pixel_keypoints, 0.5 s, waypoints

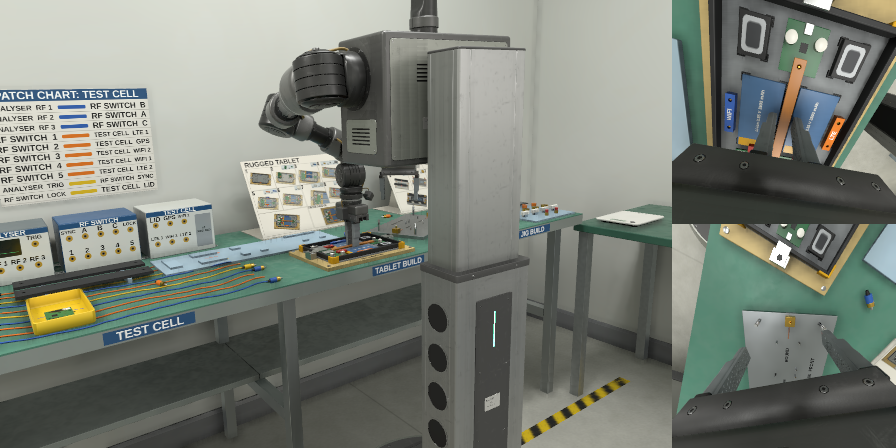R 214 -94 1768, 4 98 21, -96 -2 28, 100. L 52 55 1613, 4 98 22, 56 16 -81, 22. Base. Camera 434, -4 -98 -21

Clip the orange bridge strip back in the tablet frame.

R561404500 L514448495524509485508503505 B500500500
